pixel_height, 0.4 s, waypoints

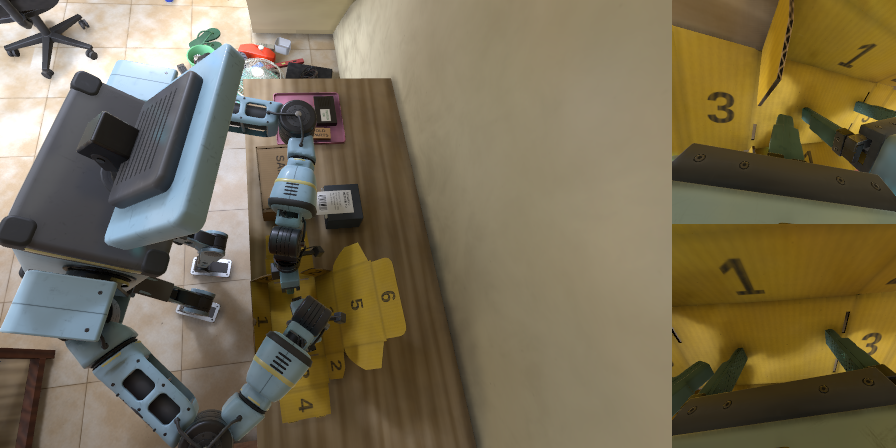R 25 1007 88, -9 100 -3, 32 0 -95, 110. L -8 991 190, 7 93 -37, 14 -38 -91, 0. Base. Camera 1022, 11 92 37, 99 -12 0

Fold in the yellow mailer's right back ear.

R300327020499498501460 L290288031500498500501
